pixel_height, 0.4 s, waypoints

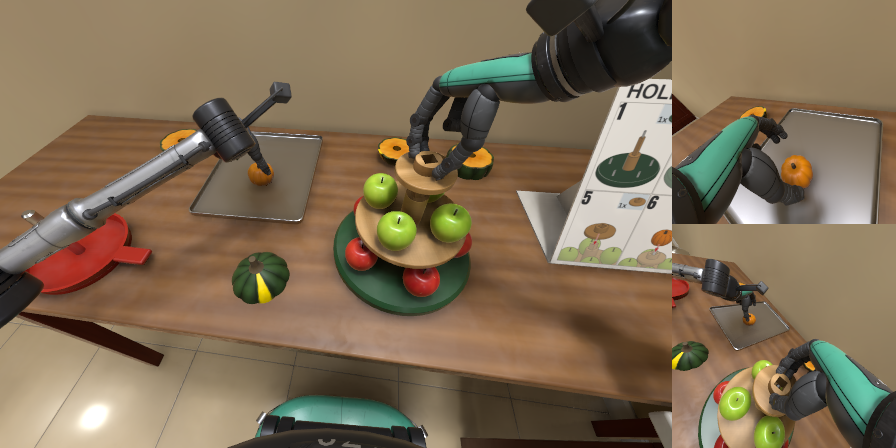R 117 209 274, -23 97 -5, -41 -5 91, 27, tips 16 24 125, 24 66 125, 6 66 125, -10 43 56, -22 41 51. L -180 352 468, 13 93 35, 66 18 -73, 75, tips 15 -2 124, 24 -91 125, 6 -92 125, -10 -40 66, -22 -39 60. Base. Head 4 44. Camera 432, -1 78 62, 100 1 0

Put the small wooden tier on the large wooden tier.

R427163212500500500485t502513497i499492498m500495498r500499500l501499501 L253156079500501500501t500500500i500500500m500500500r500500499l501500499 B500500500
